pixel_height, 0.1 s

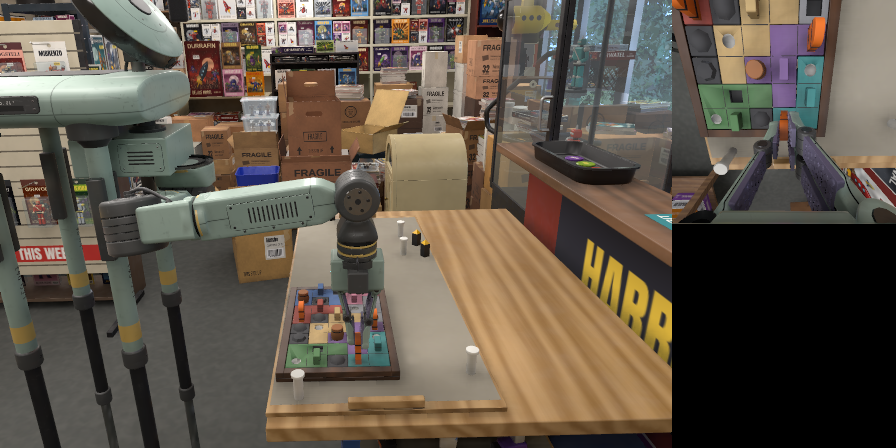R 27 470 753, 0 100 0, 100 0 -1, 9. Base. Camera 550, -1 34 94, 100 2 0

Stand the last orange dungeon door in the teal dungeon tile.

R357333078500500500491 B500500500
